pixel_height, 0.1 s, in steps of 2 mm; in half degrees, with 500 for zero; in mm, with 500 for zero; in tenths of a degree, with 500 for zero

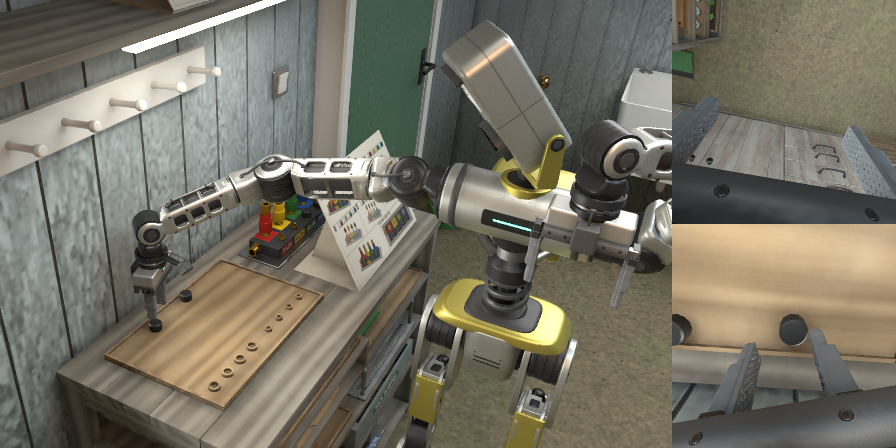R -350 970 1234, 0 100 0, -15 0 -99, 45. L 367 546 788, 0 100 0, 90 0 -44, 110. Base. Camera 1857, 3 51 86, 100 -6 0

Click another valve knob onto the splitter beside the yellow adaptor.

R152308443500500501500 L572283656 B500500500
